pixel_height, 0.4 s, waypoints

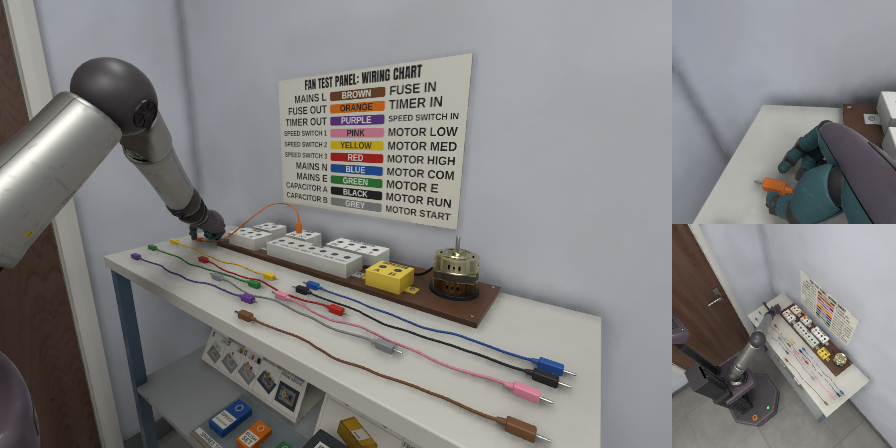R -401 281 957, -53 72 45, 64 0 76, 12, tips 15 28 125, 15 66 126, 6 44 74, -10 40 66, -21 39 60. Base. Camera 302, 0 25 97, 100 0 0

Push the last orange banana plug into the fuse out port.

R200235017500500500491t500506500i501493500m500500500r500500500l500500500 B500500500
